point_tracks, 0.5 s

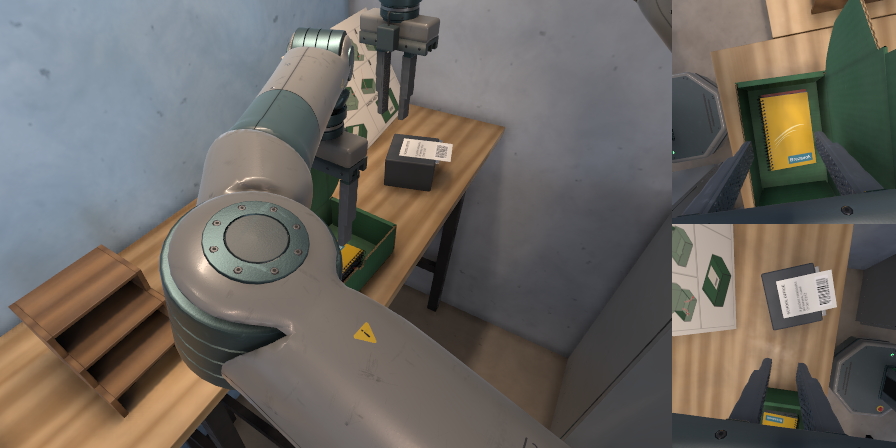R 110 -222 768, 3 74 68, 81 38 -45, 34. L -25 1 649, -2 78 62, -81 -38 45, 83. Base. Camera 574, -3 -74 -67
0: (396.4, 43.3, 0.687)
1: (380.1, 104.6, 0.780)
2: (404.4, 111.5, 0.756)
10: (319.7, 159.1, 0.574)
11: (295.5, 212.3, 0.672)
12: (345.8, 236.3, 0.626)
base: (0.000, 0.000, 0.000)

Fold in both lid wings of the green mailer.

0: (358.6, 43.9, 0.648)
1: (346.2, 108.4, 0.741)
2: (370.6, 115.8, 0.717)
10: (199.4, 179.6, 0.440)
11: (225.4, 227.2, 0.552)
12: (259.5, 245.8, 0.523)
